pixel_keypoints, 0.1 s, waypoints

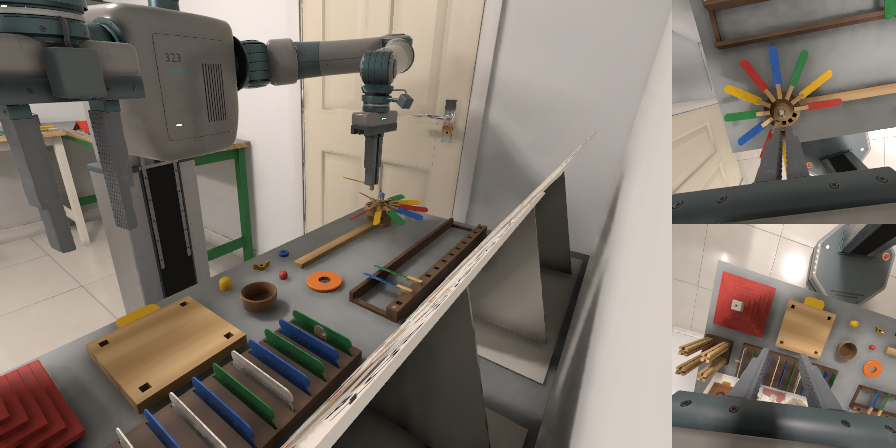R -239 2 353, -1 92 39, 49 -33 81, 50. L 90 -111 900, -2 92 39, -64 29 -71, 7. Base. Camera 356, 2 -92 -39

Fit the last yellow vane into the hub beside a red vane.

R227310501220520501293485501 L537367504532439507536436500 B500500500
